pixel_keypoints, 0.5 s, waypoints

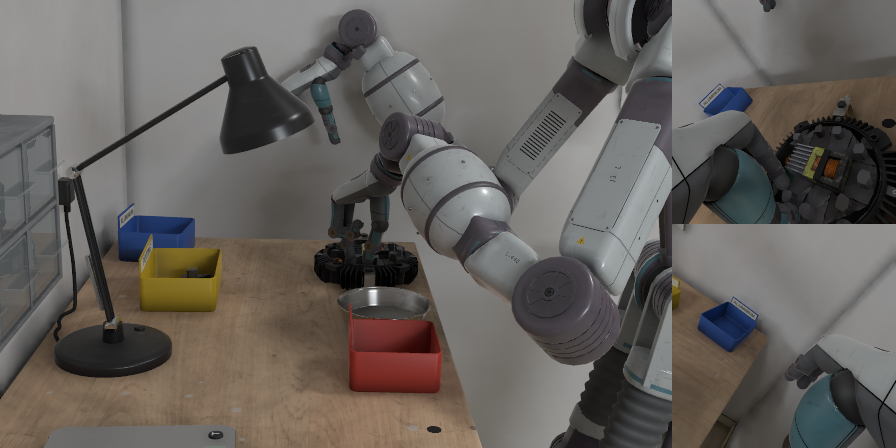R -74 -186 2020, -3 96 27, -100 -2 -2, 119, tips 21 -14 152, 30 130 154, 6 130 155. L 41 49 1722, -3 96 27, 78 19 -60, 8, tips 21 -38 153, 23 -78 155, 9 -54 93. Base. Camera 567, 3 -96 -27

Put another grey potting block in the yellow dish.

R465282500 L524444500526543502517540499t500491499i501507500m500500500 B500500500
